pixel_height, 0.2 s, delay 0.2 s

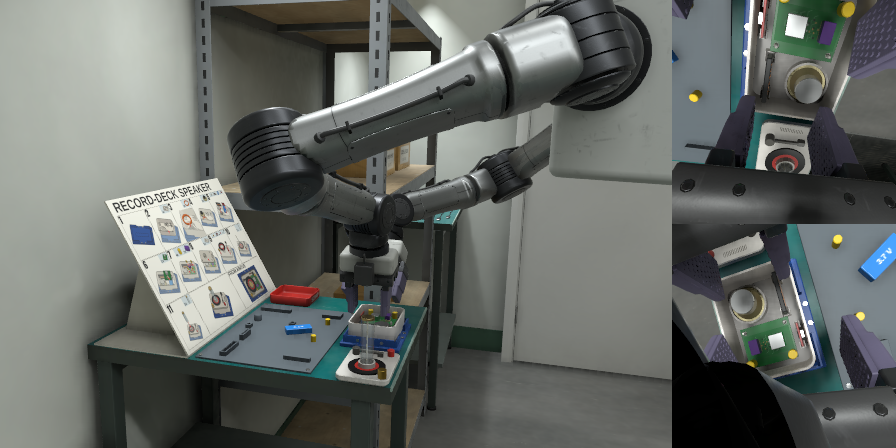R 73 334 1080, -25 78 -57, -91 1 41, 91. L 64 335 1001, 3 99 12, 96 1 -28, 49. Base. Camera 410, 0 18 98, 100 -1 0

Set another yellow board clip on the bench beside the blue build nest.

R369296063501501500446 L371312060495500500545 B500500500
